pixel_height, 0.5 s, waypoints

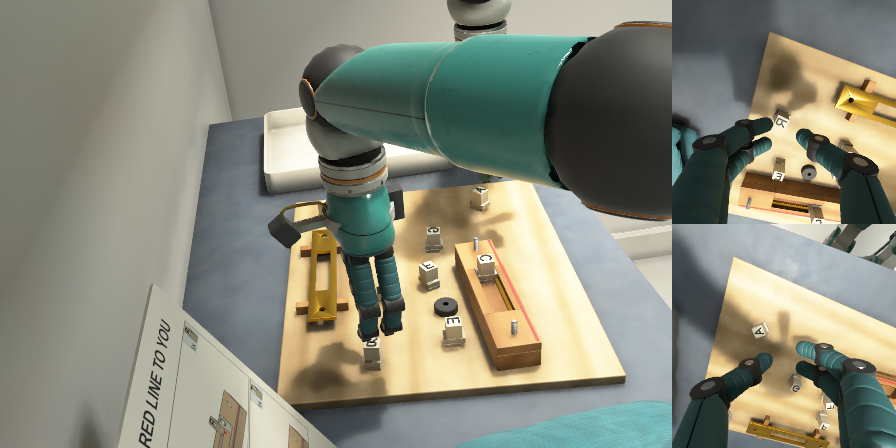R 137 425 833, 1 100 -1, 42 -2 -91, 24, tips 0 -21 146, 12 21 147, -12 20 146. L -18 450 583, 0 100 0, -26 0 97, 24, tips 0 21 146, 12 -20 146, -12 -20 146. Base. Camera 526, -6 51 86, 99 11 0

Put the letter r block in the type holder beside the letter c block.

R482151103501512501500t500500500i500500500m500500500 L369311076500500500499t500500500i500500500m500500500 B500500500
